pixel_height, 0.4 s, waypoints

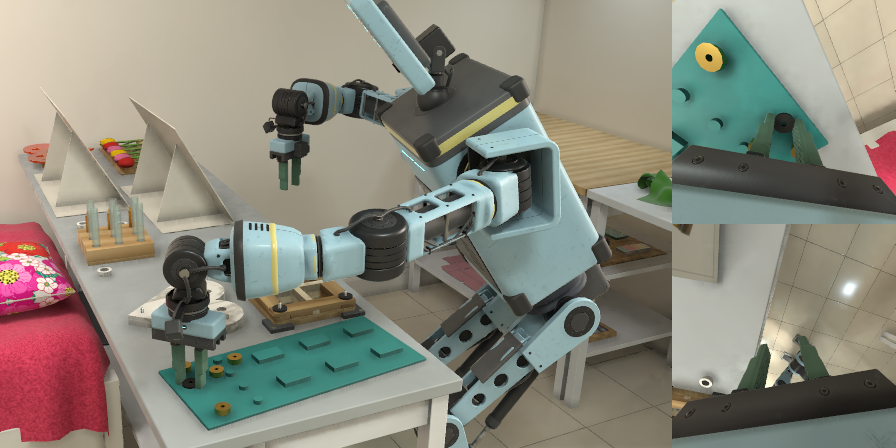R -101 620 2019, 1 100 0, 54 -1 84, 40. L -221 709 1191, 0 100 0, -95 0 32, 26. Base. Camera 727, 1 34 94, 100 -3 0

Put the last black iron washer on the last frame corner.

R289182107 L189359053500500500474 B500500500
